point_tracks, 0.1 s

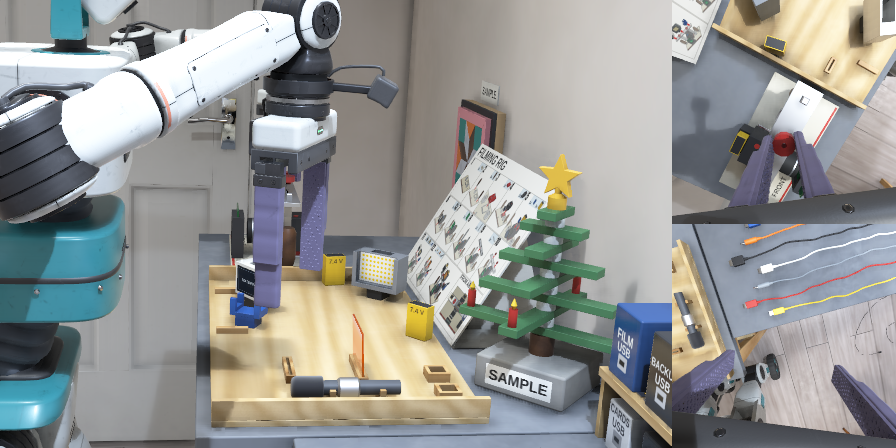R -46 53 972, -5 97 24, -28 21 -94, 128. L -94 -94 1832, -5 97 23, -72 12 -68, 27. Base. Camera 535, 5 -97 -24
0: (294.6, 158.8, 0.944)
1: (311.6, 256.5, 1.041)
2: (264.7, 294.6, 0.903)
10: (289.0, 112.7, 1.805)
11: (277.3, 175.7, 1.816)
12: (295.7, 173.5, 1.848)
base: (0.000, 0.000, 0.000)

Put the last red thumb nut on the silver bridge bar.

0: (294.7, 159.1, 0.943)
1: (311.6, 256.7, 1.041)
2: (264.8, 294.9, 0.902)
10: (289.0, 113.7, 1.805)
11: (279.8, 176.4, 1.821)
12: (293.2, 174.8, 1.844)
